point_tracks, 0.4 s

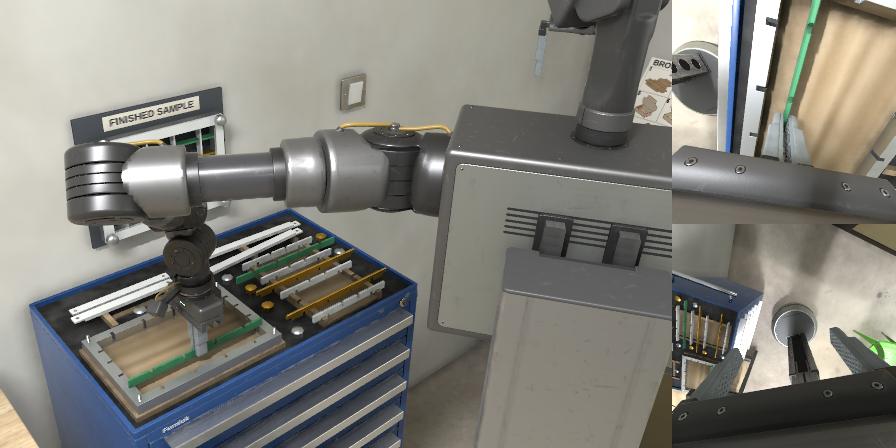R 427 -274 1237, -3 87 49, 96 15 -22, 110. L -248 223 1246, -3 88 48, -66 -37 65, 4. Base. Camera 850, 3 -87 -49
0: (585.6, 2.4, 1.179)
1: (534.9, 67.3, 1.251)
2: (609.8, 74.7, 1.223)
10: (193.4, 290.8, 1.188)
11: (194.7, 342.3, 1.254)
12: (201.9, 348.9, 1.238)
base: (0.000, 0.000, 0.000)

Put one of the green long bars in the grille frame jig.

0: (585.7, 2.4, 1.178)
1: (535.0, 67.3, 1.251)
2: (610.0, 74.7, 1.223)
10: (193.5, 295.9, 1.193)
11: (195.4, 347.4, 1.258)
12: (201.4, 353.0, 1.245)
